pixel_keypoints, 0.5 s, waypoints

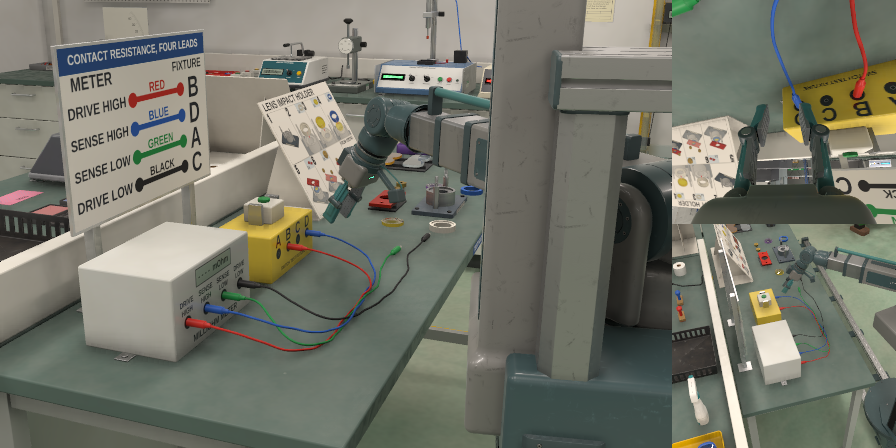R 5 -25 1519, -40 73 56, -63 23 -74, 36. Base. Camera 530, 0 -95 -30

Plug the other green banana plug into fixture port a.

R534416487539480491512484511
